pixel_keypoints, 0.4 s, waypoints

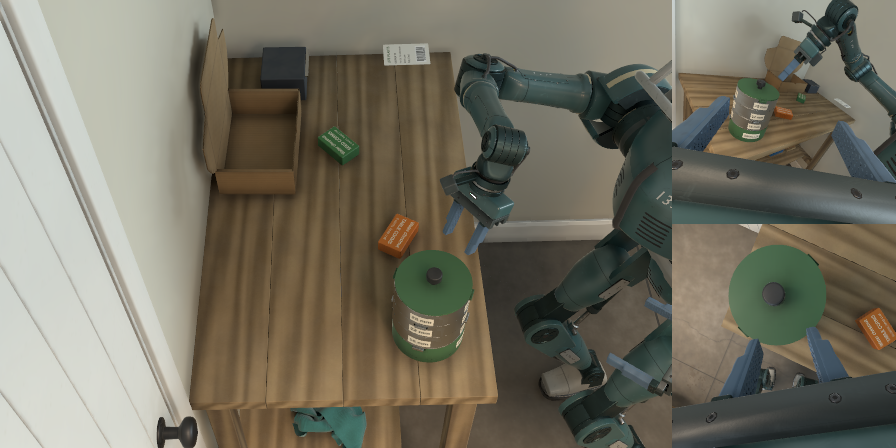R 226 25 1541, -26 75 61, -62 -62 49, 48. L 477 174 1356, -76 -46 46, 63 -70 34, 110. Base. Camera 1515, -3 -60 -80

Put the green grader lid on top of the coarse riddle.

R673404508661497508635464508 L861720500 B500500500
